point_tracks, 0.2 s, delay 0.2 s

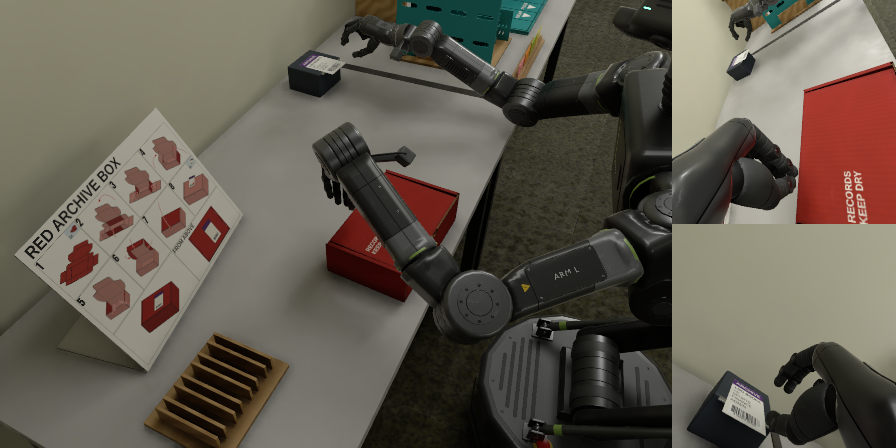R 42 -487 1545, -58 27 77, -63 -75 -21, 28, tips 15 25 125, 24 68 125, 6 68 126, -10 40 66, -21 39 60. L 32 -44 1074, 3 72 69, -2 69 -72, 0, tips 14 -40 124, 22 -49 125, 4 -50 125, -13 -51 122, -27 -53 109. Base. Camera 1647, -3 -72 -69
0: (378.2, 22.2, 1.453)
1: (355.8, 53.1, 1.550)
2: (344.9, 38.9, 1.540)
3: (0.015, 0.025, 0.125)
4: (0.024, 0.068, 0.125)
5: (0.006, 0.068, 0.126)
6: (-0.010, 0.040, 0.066)
7: (-0.021, 0.039, 0.060)
10: (350.6, 149.2, 0.991)
11: (351.5, 203.7, 1.067)
12: (351.5, 196.8, 1.082)
13: (0.014, -0.040, 0.124)
14: (0.022, -0.049, 0.125)
15: (0.004, -0.050, 0.125)
16: (-0.013, -0.051, 0.122)
17: (-0.027, -0.053, 0.109)
base: (0.000, 0.000, 0.000)

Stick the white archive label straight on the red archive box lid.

0: (369.5, 25.3, 1.468)
1: (347.8, 55.6, 1.566)
2: (337.0, 41.6, 1.556)
10: (350.4, 149.4, 0.992)
11: (351.3, 203.9, 1.067)
12: (351.3, 196.8, 1.082)
13: (0.014, -0.044, 0.122)
14: (0.021, -0.050, 0.125)
15: (0.004, -0.049, 0.125)
